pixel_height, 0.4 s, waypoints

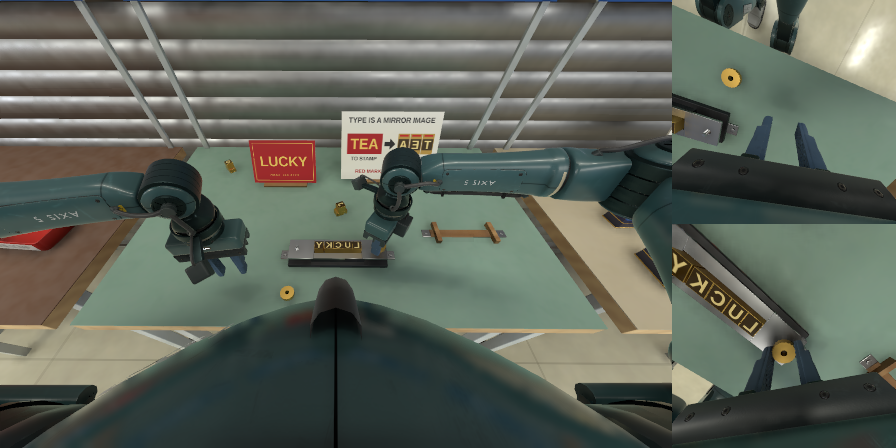R 103 436 297, -1 100 0, 57 1 82, 29. L -210 404 218, 1 100 -1, -99 0 -13, 33. Base. Head 0 51. Camera 487, 0 77 64, 100 0 0

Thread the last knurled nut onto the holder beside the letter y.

R379244049500500500472 L272279067500438500516 B500500500
